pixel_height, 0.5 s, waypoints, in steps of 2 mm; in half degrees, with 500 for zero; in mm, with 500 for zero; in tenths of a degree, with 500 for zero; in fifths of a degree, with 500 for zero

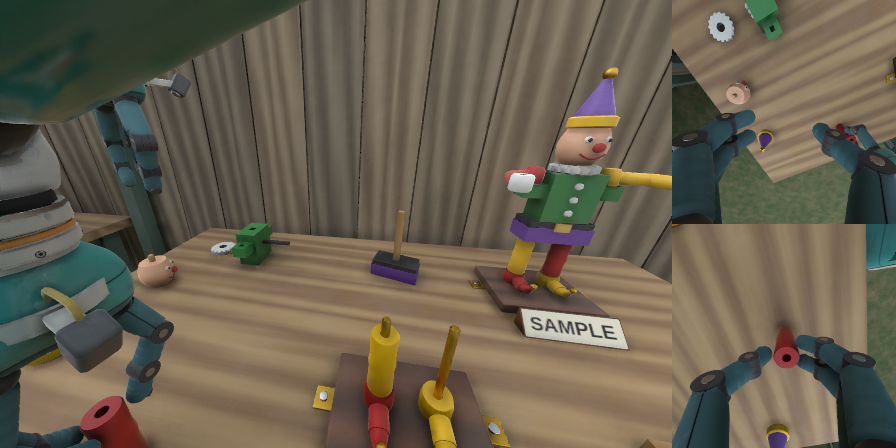R -188 213 113, -1 100 0, -38 0 -93, 25, tips 0 -21 145, 12 21 147, -12 21 147. L -259 56 304, 0 100 0, 77 0 -64, 60, tips 0 39 146, 12 -38 147, -12 -38 146. Base. Head 25 22. Camera 1058, 0 38 93, 100 0 0

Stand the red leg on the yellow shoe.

R107410423500500500479t500507499i500494499m500494499 L143176501500500500501t500500500i500500500m500500500 B500500500 E499500
